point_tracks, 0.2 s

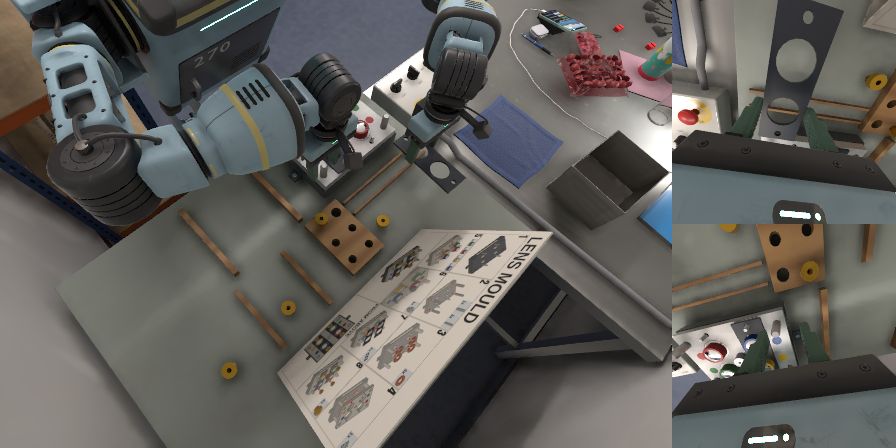R -26 -116 693, -8 38 92, -72 62 -31, 44. L 185 -162 756, -6 39 92, -75 59 -30, 58. Base. Camera 712, 6 -39 -92
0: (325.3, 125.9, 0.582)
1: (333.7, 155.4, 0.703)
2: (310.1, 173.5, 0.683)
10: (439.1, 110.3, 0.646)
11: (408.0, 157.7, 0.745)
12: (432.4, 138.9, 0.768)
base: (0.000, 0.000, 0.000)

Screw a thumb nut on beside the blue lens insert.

0: (315.4, 158.4, 0.563)
1: (325.9, 183.3, 0.684)
2: (301.4, 202.7, 0.663)
10: (413.9, 86.5, 0.638)
11: (387.9, 136.4, 0.739)
12: (409.3, 120.3, 0.759)
